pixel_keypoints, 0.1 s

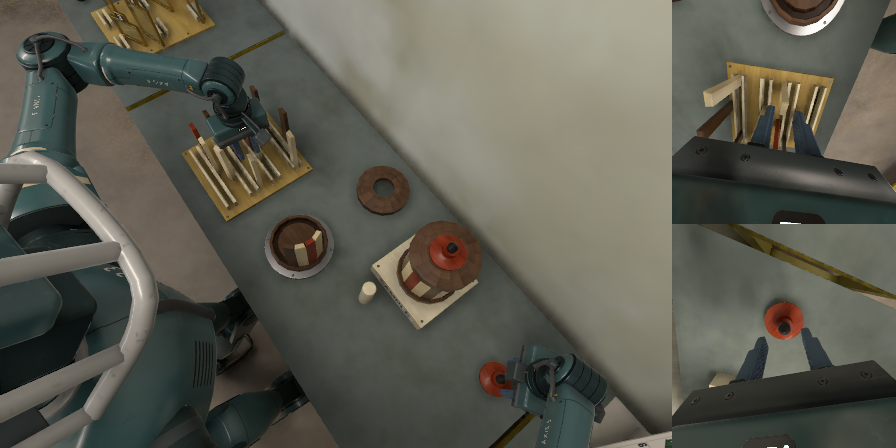R 352 313 741, -2 38 93, -36 86 -36, 47. L -197 -165 820, -2 38 92, -86 47 -21, 26. Base. Camera 871, 2 -38 -93

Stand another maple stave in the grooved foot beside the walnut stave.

L399337501402396501421382501
